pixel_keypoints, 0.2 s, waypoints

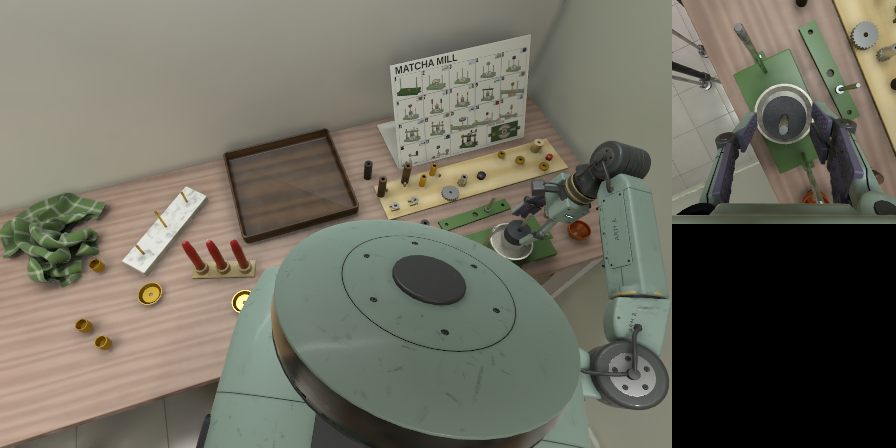R 430 3 952, -30 45 84, 12 -85 51, 62. Base. Camera 941, -1 -51 -86

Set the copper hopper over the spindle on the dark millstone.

R739440449 B500500500
